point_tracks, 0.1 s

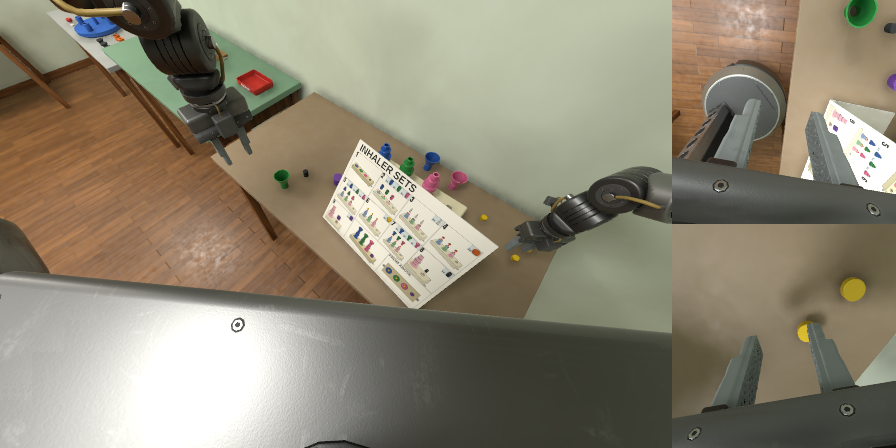R 555 71 684, 0 47 88, 100 9 -4, 40. L -222 -159 503, 0 47 88, 77 -57 30, 40. Camera 1538, 0 -47 -88
0: (550.4, 228.4, 0.578)
1: (506.9, 245.2, 0.685)
2: (527.0, 247.0, 0.683)
10: (209.7, 101.6, 0.397)
11: (248.0, 146.1, 0.512)
12: (223.9, 158.7, 0.494)

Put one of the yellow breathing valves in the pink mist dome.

0: (556.0, 235.9, 0.581)
1: (512.0, 251.6, 0.688)
2: (532.1, 253.3, 0.686)
10: (209.6, 101.5, 0.397)
11: (247.9, 146.0, 0.512)
12: (223.8, 158.6, 0.494)
